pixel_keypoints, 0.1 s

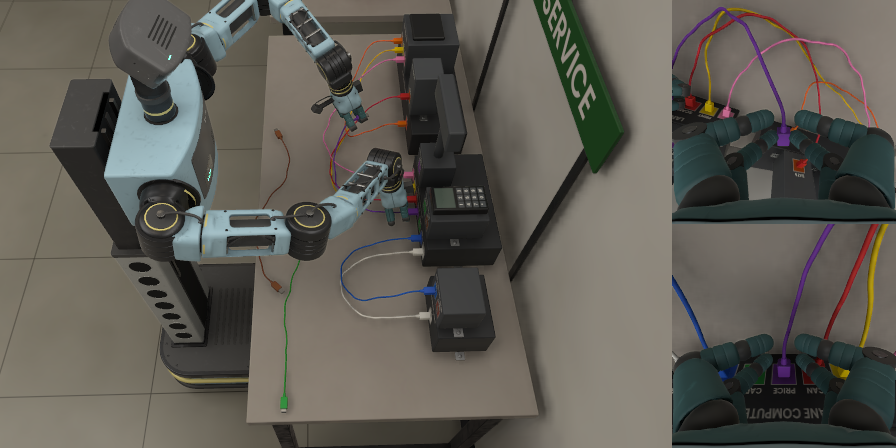R 171 -32 1476, 26 50 82, -3 -85 53, 17, tips 19 -17 109, 19 17 109, -19 22 131, -19 -21 131. L 45 -282 1471, 23 41 88, -45 -76 47, 17, tips 19 17 109, 19 -16 109, -19 -14 129, -19 13 130. Base. Camera 1270, 1 -53 -85

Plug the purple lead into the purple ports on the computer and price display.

R551438489559486488558465491t500500500i500500500m500501500r500500500 L507304497513337499521354496t500500500i500500500m500514494r500486494 B500500500
